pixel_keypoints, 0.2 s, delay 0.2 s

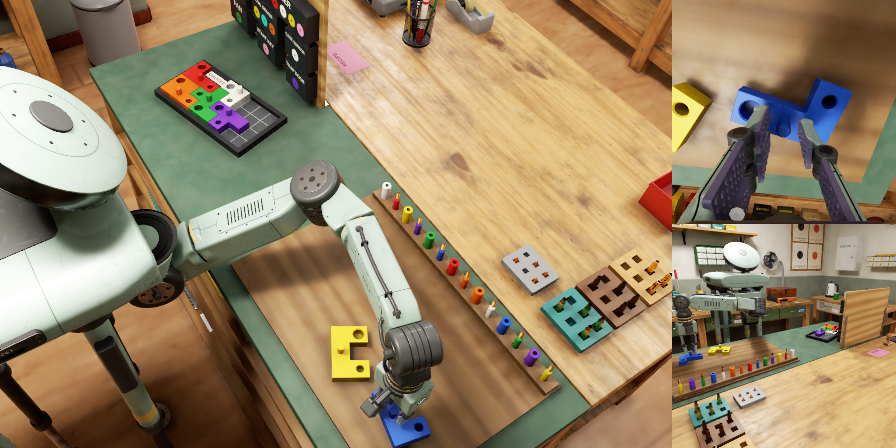R 104 328 1154, -4 59 80, 64 63 -43, 27. Base. Camera 2079, 4 -59 -81

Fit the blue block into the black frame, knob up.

R565737509552768504561785511 B500500500
